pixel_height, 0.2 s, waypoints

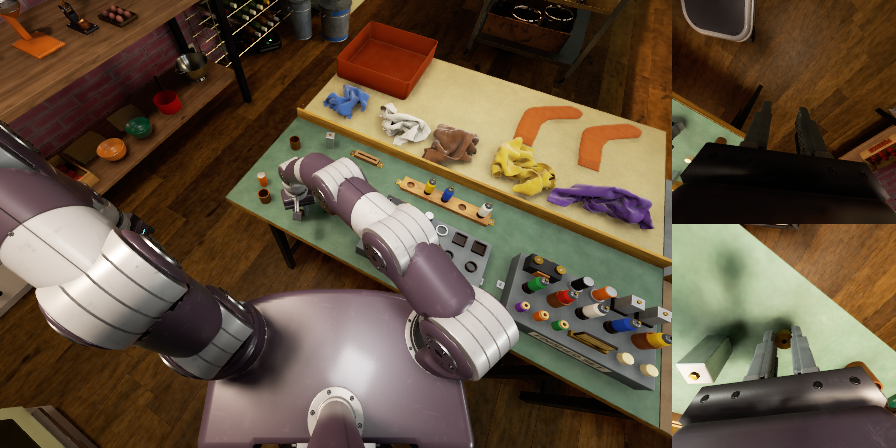R -119 833 486, -1 100 1, -96 -1 -27, 22. L -450 636 258, 0 100 0, -100 0 -1, 34. Base. Head 0 62. Camera 863, 0 88 47, 100 0 0

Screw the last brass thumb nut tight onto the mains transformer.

R304206062499500499478 L149251227500500500500 B500500500 E496500
